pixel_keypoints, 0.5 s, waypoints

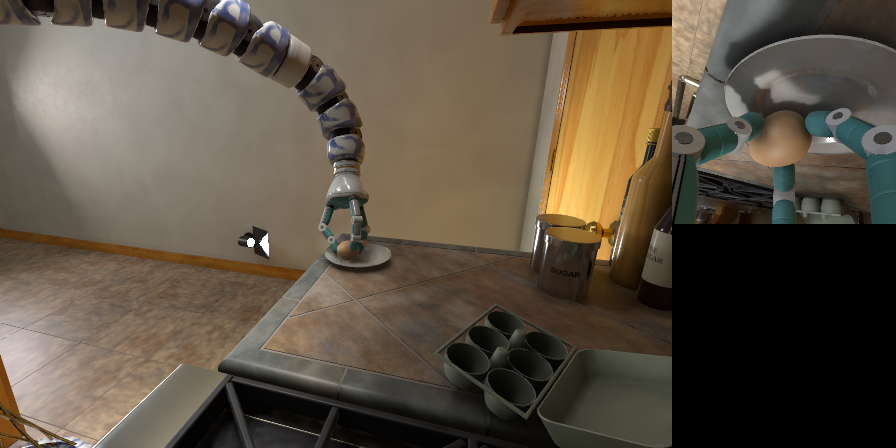R 27 46 782, 2 98 -21, 97 -7 -23, 38, tips 0 -25 147, 23 13 146, -24 14 146. Camera 318, -1 -95 -31

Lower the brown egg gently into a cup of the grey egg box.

R511442493502525491522523495t500512495i486493493m513492495
